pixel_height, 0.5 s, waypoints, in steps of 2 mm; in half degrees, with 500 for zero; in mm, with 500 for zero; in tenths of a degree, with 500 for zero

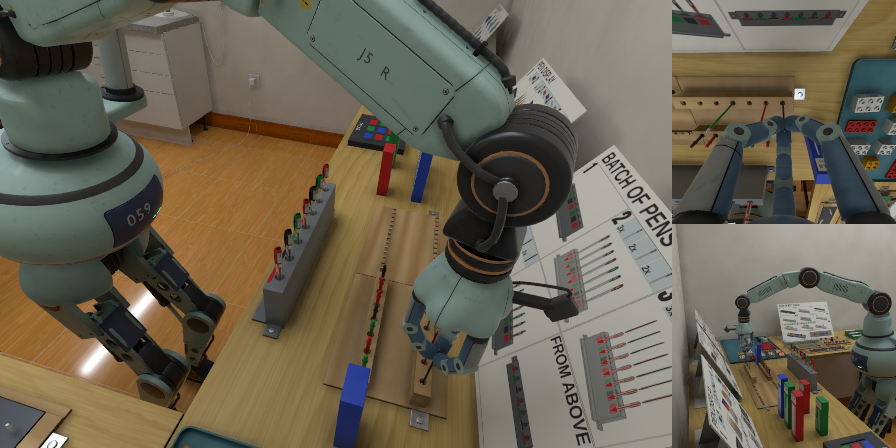R 145 375 237, 0 100 0, -70 0 -71, 0, tips 0 -8 146, 8 4 146, -7 4 147. Base. Camera 1270, 4 62 78, 100 -6 0

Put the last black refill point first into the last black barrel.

R435308474500500500499t500502499i497498498m502498499
